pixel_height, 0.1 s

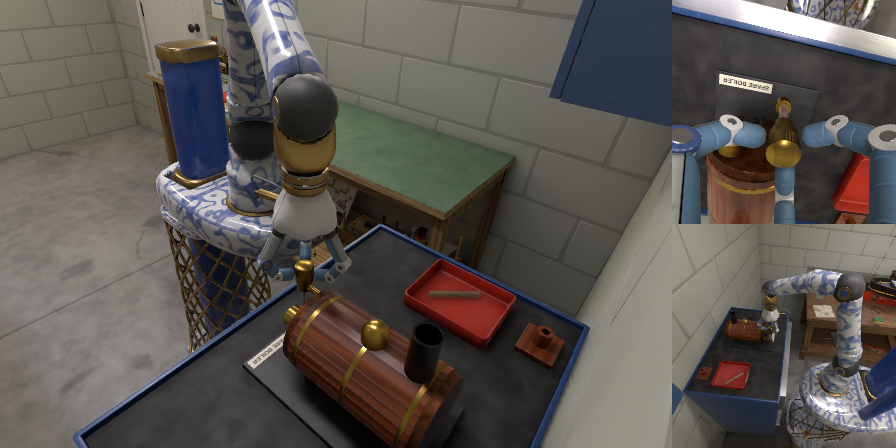R -28 403 453, 0 100 1, 86 0 51, 35, tips 0 -26 132, 22 13 133, -22 13 133. Base. Camera 540, 3 57 82, 100 -5 0

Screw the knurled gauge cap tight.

R303271137500446499501t500500499i500500500m500500500 B500500500
